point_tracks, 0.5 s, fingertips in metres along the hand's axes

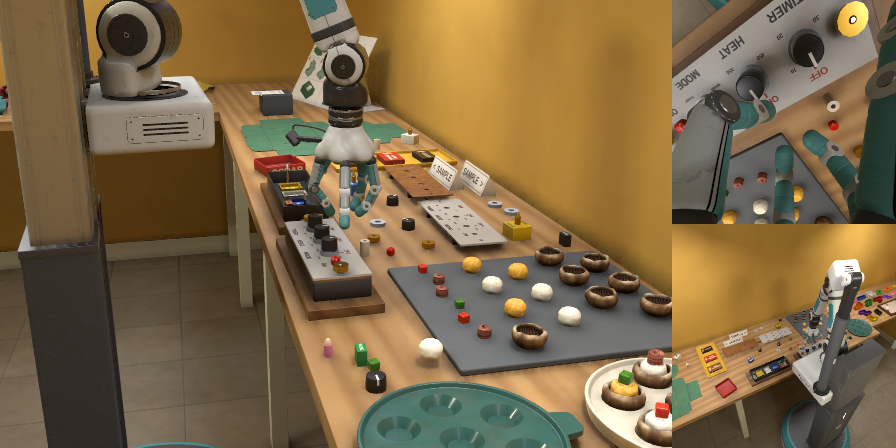R 16 -30 1356, 0 94 34, 96 -10 28, 36, tips 0 -26 147, 108 -35 134, 15 21 147, -15 21 146, -108 -35 134. Base. Camera 528, -1 -95 -32
0: (344.5, 139.9, 1.315)
1: (328.9, 207.6, 1.348)
2: (359.0, 204.7, 1.363)
3 thumb: (0.000, -0.026, 0.147)
4 index: (0.108, -0.035, 0.134)
5 middle: (0.015, 0.021, 0.147)
6 ring: (-0.015, 0.021, 0.146)
7 little: (-0.108, -0.035, 0.134)
base: (0.000, 0.000, 0.000)

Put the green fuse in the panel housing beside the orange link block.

0: (362.3, 160.7, 1.184)
1: (344.3, 232.0, 1.230)
2: (378.2, 235.3, 1.216)
3 thumb: (0.000, -0.026, 0.146)
4 index: (0.112, -0.036, 0.130)
5 middle: (0.016, 0.021, 0.146)
6 ring: (-0.015, 0.021, 0.147)
7 little: (-0.112, -0.036, 0.130)
